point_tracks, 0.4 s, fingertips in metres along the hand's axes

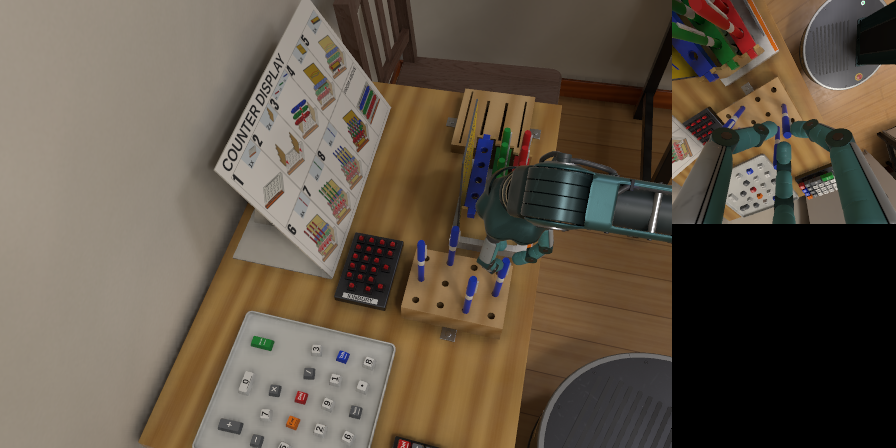R 244 43 885, 11 56 82, 23 79 -57, 20, tips 0 -18 152, 15 9 153, -16 9 153. Base. Camera 936, -11 -56 -82
0: (515.7, 204.2, 0.787)
1: (499.5, 241.8, 0.897)
2: (510.1, 264.3, 0.874)
3 thumb: (0.000, -0.018, 0.152)
4 index: (0.015, 0.009, 0.153)
5 middle: (-0.016, 0.009, 0.153)
base: (0.000, 0.000, 0.000)

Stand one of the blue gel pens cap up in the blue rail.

0: (514.5, 210.9, 0.798)
1: (498.6, 247.5, 0.908)
2: (509.0, 269.9, 0.885)
